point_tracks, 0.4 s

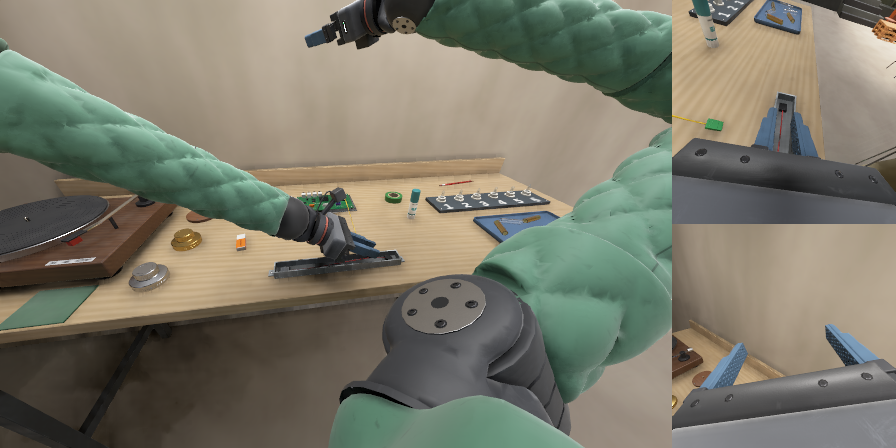R -10 -421 484, -61 -37 70, 71 -65 28, 110. L 83 58 522, 86 34 37, 15 54 -83, 21. Camera 1225, 0 -84 -54
0: (370.8, 11.8, 0.400)
1: (308.1, 40.5, 0.465)
2: (351.1, 16.4, 0.502)
10: (325.1, 231.3, 0.478)
11: (373.0, 253.5, 0.505)
12: (368.0, 242.5, 0.539)

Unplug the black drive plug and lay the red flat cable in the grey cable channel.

0: (370.8, 11.9, 0.400)
1: (308.1, 40.5, 0.465)
2: (351.2, 16.3, 0.502)
10: (321.2, 207.8, 0.446)
11: (375.8, 239.4, 0.455)
12: (364.7, 217.5, 0.527)
